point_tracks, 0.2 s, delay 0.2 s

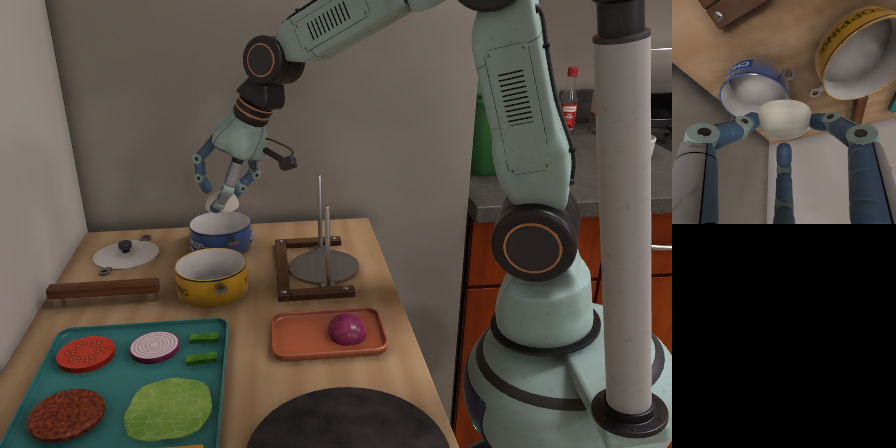R -204 -52 1077, -43 79 43, -66 4 -75, 46, tips 0 -37 146, 32 21 146, -15 9 141. Base. Camera 510, -1 -91 -40
0: (241.9, 132.4, 1.025)
1: (231.1, 192.2, 1.101)
2: (199.9, 192.4, 1.052)
3: (0.000, -0.037, 0.146)
4: (0.032, 0.021, 0.146)
5: (-0.015, 0.009, 0.141)
base: (0.000, 0.000, 0.000)

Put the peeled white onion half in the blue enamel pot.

0: (224.6, 135.4, 1.071)
1: (219.5, 192.3, 1.148)
2: (194.5, 194.0, 1.114)
3: (0.000, -0.022, 0.142)
4: (0.020, 0.002, 0.140)
